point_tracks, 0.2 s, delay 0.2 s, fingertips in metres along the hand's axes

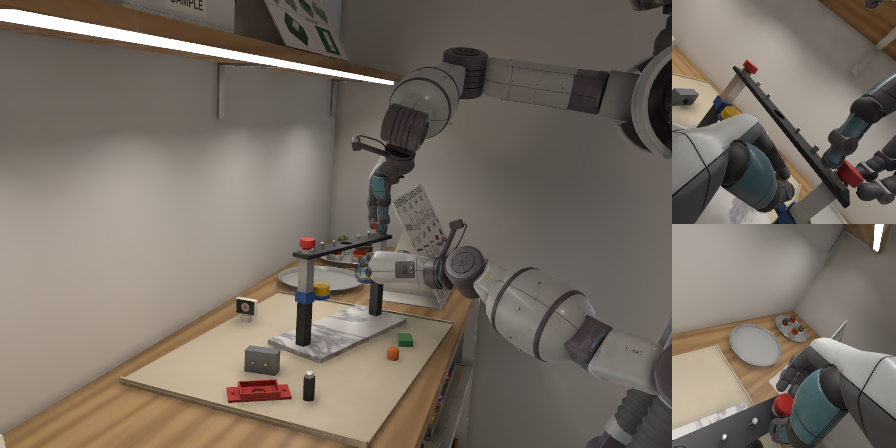R 101 -1 1447, -5 98 18, -7 -18 98, 39, tips 21 28 153, 34 88 155, 9 88 154. L 76 92 1423, -36 8 93, 93 -1 36, 0, tips 21 -46 153, 24 -71 155, 8 -54 93. Base. Camera 1327, 5 -98 -19
0: (382.8, 169.8, 1.425)
1: (381.4, 224.9, 1.418)
2: (377.9, 220.1, 1.476)
3 thumb: (0.021, 0.028, 0.153)
4 index: (0.034, 0.088, 0.155)
5 middle: (0.009, 0.088, 0.154)
10: (392.6, 263.3, 1.312)
11: (373.0, 264.1, 1.427)
12: (364.9, 264.3, 1.420)
13 thumb: (0.021, -0.046, 0.153)
14 index: (0.024, -0.071, 0.155)
15 middle: (0.008, -0.054, 0.093)
base: (0.000, 0.000, 0.000)

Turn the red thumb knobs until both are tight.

0: (382.7, 168.8, 1.425)
1: (388.1, 223.8, 1.424)
2: (370.9, 219.3, 1.470)
4 index: (0.034, 0.087, 0.155)
5 middle: (0.009, 0.087, 0.154)
10: (392.7, 263.4, 1.312)
11: (373.1, 264.2, 1.427)
12: (364.9, 264.4, 1.420)
13 thumb: (0.021, -0.047, 0.153)
14 index: (0.025, -0.071, 0.155)
